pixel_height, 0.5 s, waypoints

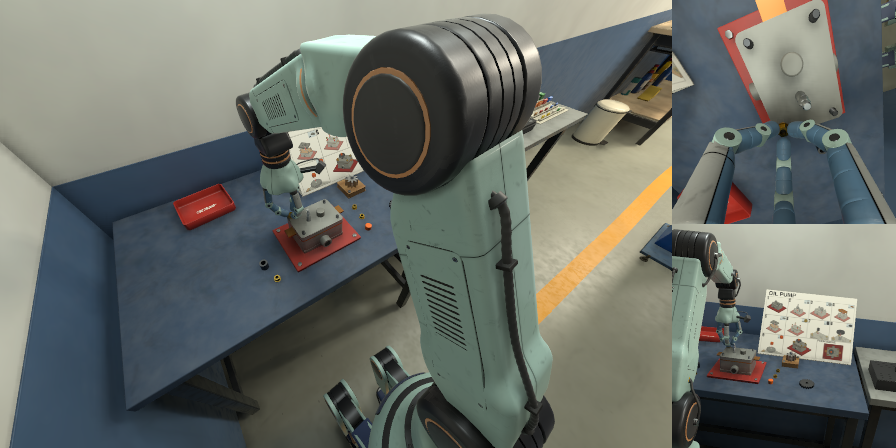R -116 453 434, 5 100 -2, -28 0 -96, 11, tips 0 -15 146, 11 7 146, -12 6 146. Camera 554, 0 76 65, 100 0 0

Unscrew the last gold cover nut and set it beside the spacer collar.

R289207114507636497509t500497500i504503500m496502500
